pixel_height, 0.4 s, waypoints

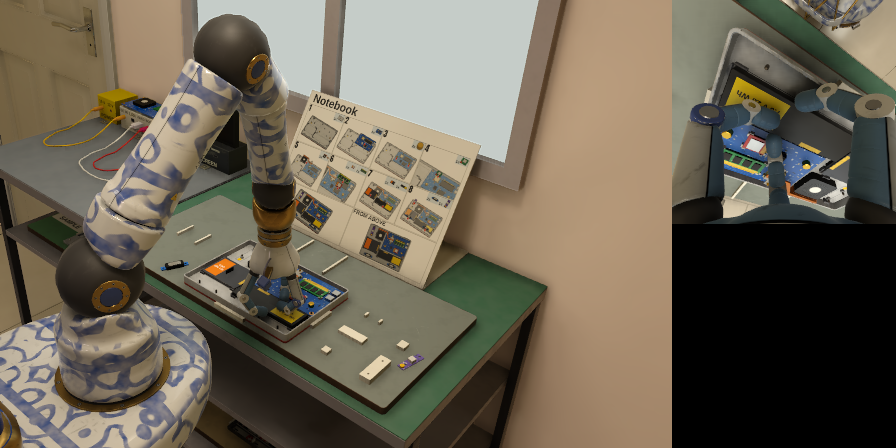R -62 783 1020, 3 100 -3, -80 4 60, 31, tips 0 -13 127, 28 4 132, -28 3 132. Base. Camera 812, 3 50 86, 100 -7 0

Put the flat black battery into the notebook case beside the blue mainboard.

R274308029499500500521t500478509i503512503m497513503 B500500500
